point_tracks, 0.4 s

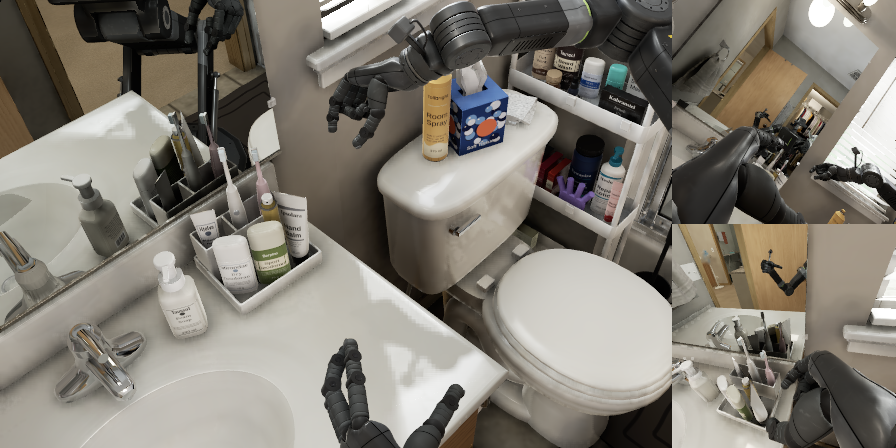R 16 -142 1031, -40 87 27, -66 -48 58, 25, tips 15 19 124, 16 75 125, 6 43 75, -10 40 67, -22 39 59. L 66 152 680, 25 -67 70, 93 37 2, 96, tips 15 12 123, 21 -106 124, 4 -106 125, -13 -107 122, -28 -104 102. Camera 1720, -8 -69 -72
0: (377.9, 57.5, 0.998)
1: (355.2, 137.0, 1.018)
2: (335.6, 125.2, 1.044)
3: (0.015, 0.019, 0.124)
4: (0.016, 0.075, 0.125)
5: (0.006, 0.043, 0.075)
6: (-0.010, 0.040, 0.067)
7: (-0.022, 0.039, 0.059)
10: (375.1, 484.1, 0.597)
11: (453.1, 393.8, 0.682)
12: (347.3, 351.8, 0.679)
13: (0.015, 0.012, 0.123)
14: (0.021, -0.106, 0.124)
15: (0.004, -0.106, 0.125)
16: (-0.013, -0.107, 0.122)
17: (-0.028, -0.104, 0.102)

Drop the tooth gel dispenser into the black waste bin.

0: (333.4, 87.4, 1.015)
1: (311.8, 165.0, 1.034)
2: (293.5, 152.6, 1.060)
3: (0.015, 0.018, 0.124)
6: (-0.010, 0.040, 0.066)
10: (375.2, 484.3, 0.597)
11: (453.1, 393.9, 0.682)
12: (347.4, 351.8, 0.679)
